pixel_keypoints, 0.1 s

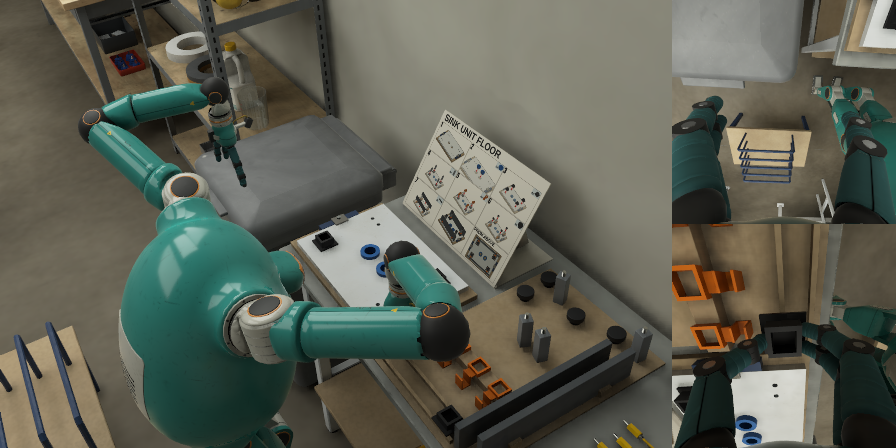R 153 251 1585, 8 77 63, -87 36 -33, 32, tips 0 -25 145, 12 25 146, -12 25 146. L -281 -152 1919, 9 76 64, 48 53 -70, 126, tips 0 75 145, 12 -74 147, -12 -74 147. Base. Camera 2158, -9 -76 -64

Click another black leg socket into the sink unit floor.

R555580527563631525550641528t500518494i500485496m500485496 L388359500406435500386397500 B500500500
